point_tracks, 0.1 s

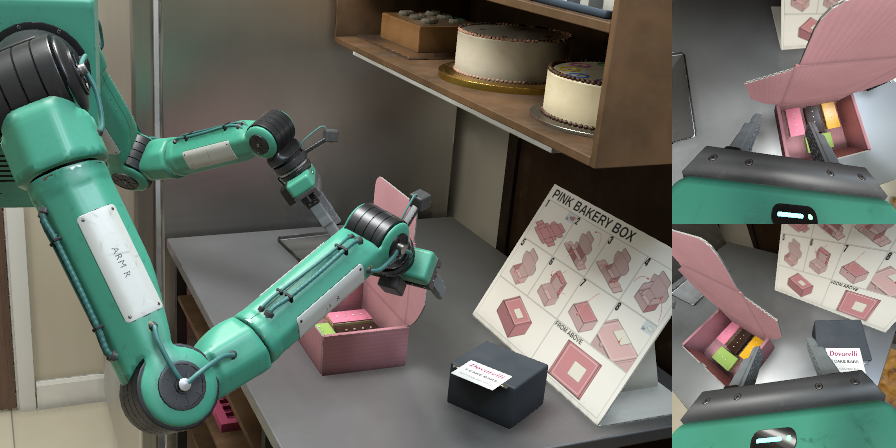R 129 97 1506, 35 40 85, 87 20 -45, 66. L -5 2 1780, 55 80 25, 0 30 -95, 66. Base. Camera 794, 5 -94 -34
0: (393.9, 256.4, 1.404)
1: (392.0, 278.1, 1.525)
2: (441.1, 290.7, 1.486)
10: (296.5, 172.1, 1.750)
11: (332.3, 230.9, 1.739)
12: (332.4, 217.1, 1.821)
base: (0.000, 0.000, 0.000)

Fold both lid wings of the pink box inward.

0: (394.4, 251.6, 1.424)
1: (392.1, 273.7, 1.545)
2: (440.2, 287.1, 1.506)
10: (299.1, 167.9, 1.805)
11: (334.2, 222.8, 1.775)
12: (343.7, 210.2, 1.855)
